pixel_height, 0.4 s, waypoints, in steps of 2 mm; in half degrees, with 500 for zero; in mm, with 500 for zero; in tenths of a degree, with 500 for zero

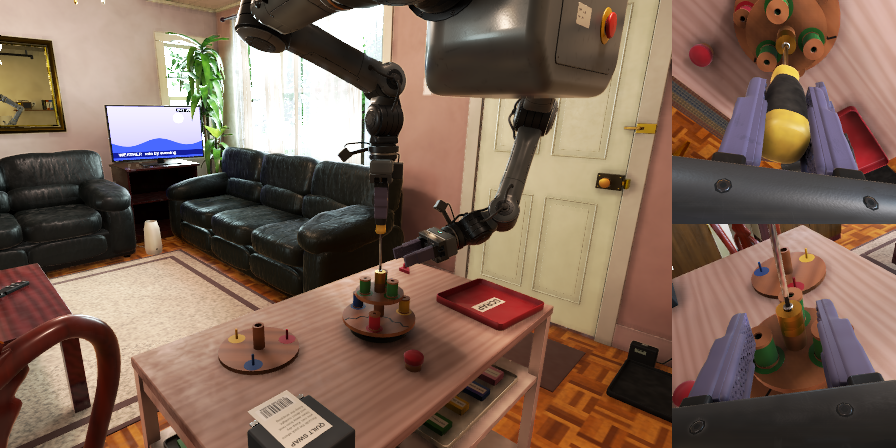R 168 344 953, -92 26 -31, -32 0 95, 47. L 107 227 935, 1 100 -2, 19 2 98, 28. Base. Camera 1330, 0 27 96, 100 -1 0

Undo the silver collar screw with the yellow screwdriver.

R403255493 L381213549501393500490 B500500500
